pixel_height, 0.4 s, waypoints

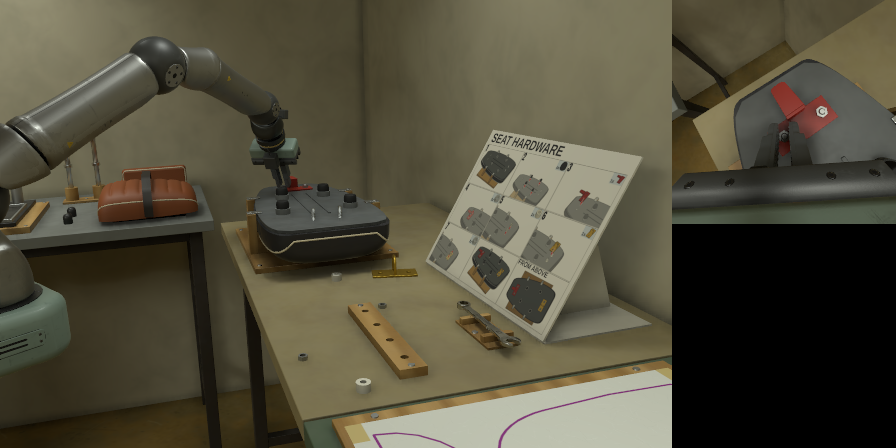R -143 295 1611, 12 86 50, 97 0 -24, 12. Base. Camera 418, -1 25 97, 100 4 0

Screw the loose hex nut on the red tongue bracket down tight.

R283181123500575500488 B500500500
